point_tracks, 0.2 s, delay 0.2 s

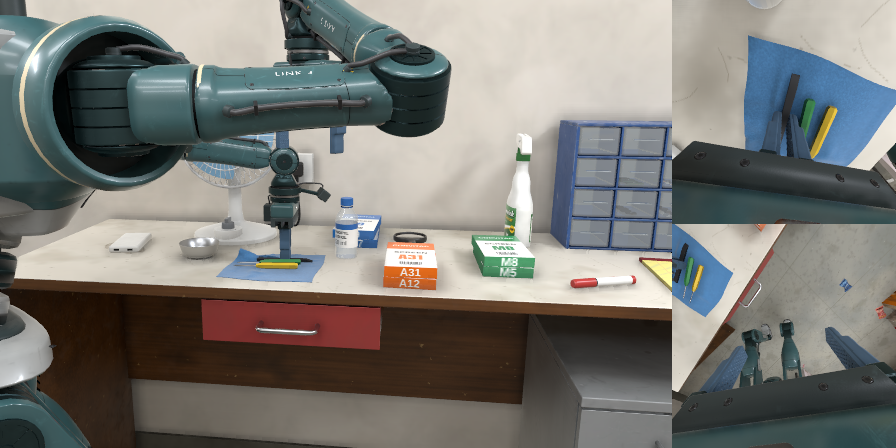R -42 -125 900, 0 98 22, 72 15 -67, 110. L -111 68 1286, -1 98 21, -4 21 -98, 9. Base. Camera 469, 1 -98 -22
0: (307.0, 61.2, 0.874)
1: (279.5, 139.5, 0.944)
2: (338.1, 144.6, 0.856)
10: (284.0, 200.1, 1.261)
11: (283.7, 255.6, 1.271)
12: (285.4, 252.2, 1.300)
base: (0.000, 0.000, 0.000)

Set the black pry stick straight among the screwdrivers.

0: (307.1, 61.2, 0.874)
1: (279.7, 139.6, 0.944)
2: (338.3, 144.7, 0.856)
10: (289.4, 199.5, 1.259)
11: (289.3, 254.9, 1.272)
12: (290.8, 251.8, 1.297)
